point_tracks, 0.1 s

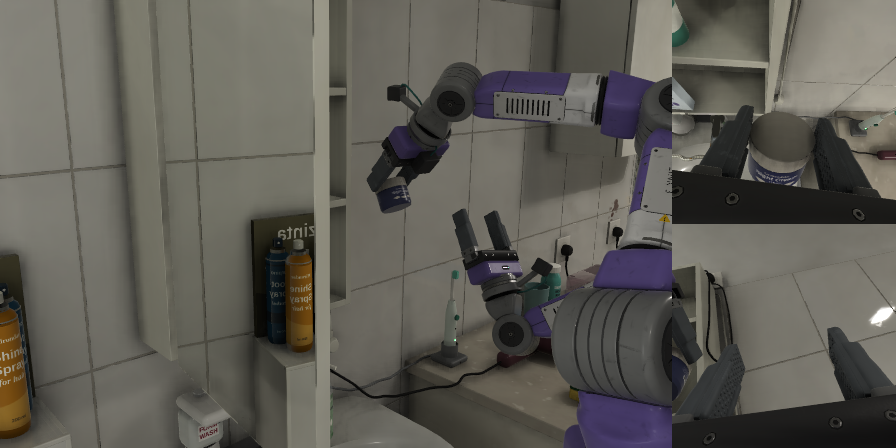R 261 -10 1144, -22 -91 35, 81 3 59, 77. L 94 -78 1094, -39 54 74, 84 -12 53, 55. Camera 1530, 0 -97 -23
0: (496.3, 278.3, 1.102)
1: (457.8, 216.5, 1.116)
2: (493.1, 218.3, 1.173)
10: (422.0, 135.4, 1.005)
11: (404.7, 177.4, 1.114)
12: (371.2, 181.0, 1.074)

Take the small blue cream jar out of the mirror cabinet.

0: (474.6, 280.9, 1.088)
1: (435.1, 218.7, 1.095)
2: (468.0, 219.9, 1.160)
10: (437.0, 131.5, 1.033)
11: (422.5, 176.2, 1.137)
12: (393.4, 179.7, 1.107)
